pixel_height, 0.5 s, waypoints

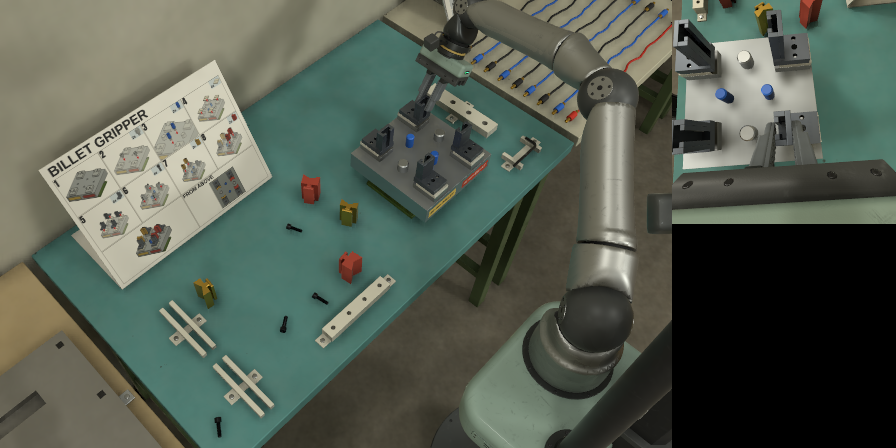R 198 1096 1078, -37 86 -35, -71 -1 71, 18. Base. Camera 1251, 0 82 57, 100 0 0

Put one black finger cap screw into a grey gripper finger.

R424101158500500500510 B500500500
